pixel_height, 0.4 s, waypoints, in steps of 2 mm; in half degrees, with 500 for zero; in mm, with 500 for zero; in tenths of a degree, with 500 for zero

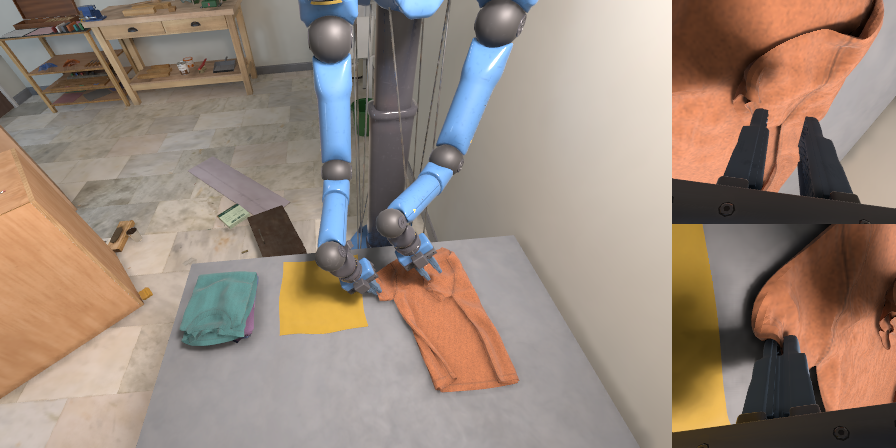R 67 816 485, 54 84 7, 81 -54 24, 3. L 227 769 508, 56 82 -12, 81 -52 25, 28. Base. Camera 1643, -5 73 68, 100 6 0

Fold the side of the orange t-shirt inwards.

R375288413500500500498 L449266455490511522500 B500500500
